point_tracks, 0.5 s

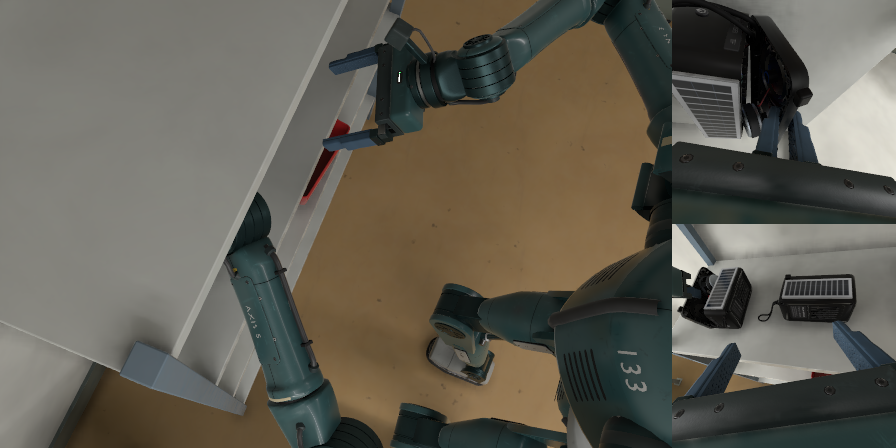R 1 -164 833, -86 11 50, 7 -94 33, 110. L -240 48 817, -63 25 74, -23 84 -48, 12. Camera 1805, 9 -32 -94
0: (416.3, 83.5, 0.773)
1: (332.4, 145.9, 0.812)
2: (338.7, 63.1, 0.855)
10: (198.0, 237.9, 0.729)
11: (152.5, 269.2, 0.809)
12: (161.4, 248.3, 0.825)

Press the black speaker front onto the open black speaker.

0: (416.5, 83.4, 0.773)
1: (332.5, 145.9, 0.812)
2: (338.9, 63.0, 0.855)
10: (197.8, 243.0, 0.722)
11: (154.3, 267.2, 0.807)
12: (159.8, 253.9, 0.816)
